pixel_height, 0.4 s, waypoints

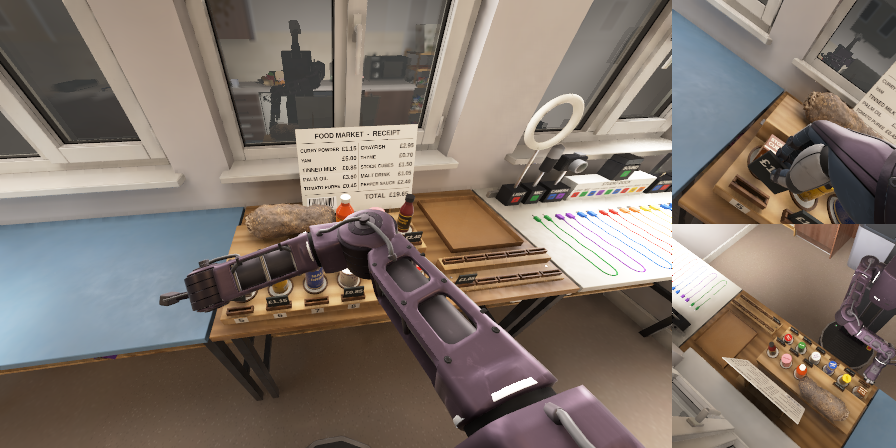R -253 477 310, -16 99 4, -13 -6 99, 0, tips 13 32 104, 20 46 105, 5 44 105, -8 35 47, -18 35 43. Base. Head -8 40. Camera 608, 0 65 76, 100 0 0

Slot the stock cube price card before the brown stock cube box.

R234294110501500501499t500515494i498494498m499491496r500499501l500500500 B500500500
